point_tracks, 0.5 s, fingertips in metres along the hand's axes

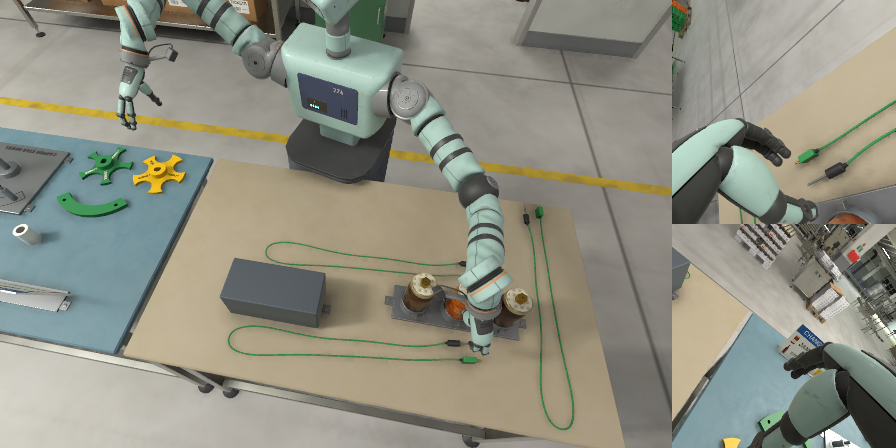R -484 -279 888, -1 54 84, -43 75 -50, 81, tips 13 -10 103, 18 89 104, 3 90 105. L 296 236 779, 8 23 97, -26 -93 25, 49, tips 13 -8 105, 18 -69 106, 4 -70 105. Base. Camera 916, 1 -54 -84
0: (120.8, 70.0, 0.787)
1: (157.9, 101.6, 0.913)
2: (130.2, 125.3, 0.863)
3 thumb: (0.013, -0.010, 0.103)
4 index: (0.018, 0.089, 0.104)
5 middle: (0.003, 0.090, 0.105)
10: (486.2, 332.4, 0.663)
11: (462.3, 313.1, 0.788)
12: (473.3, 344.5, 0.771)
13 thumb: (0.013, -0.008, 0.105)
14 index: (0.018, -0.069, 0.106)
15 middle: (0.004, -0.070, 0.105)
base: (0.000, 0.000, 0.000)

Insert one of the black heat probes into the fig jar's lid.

0: (120.6, 70.0, 0.787)
1: (157.8, 101.6, 0.913)
2: (130.1, 125.3, 0.863)
10: (472.8, 341.9, 0.726)
11: (454.2, 328.6, 0.848)
12: (460.3, 346.0, 0.837)
13 thumb: (0.014, -0.029, 0.101)
14 index: (0.018, -0.053, 0.103)
15 middle: (0.004, -0.060, 0.104)
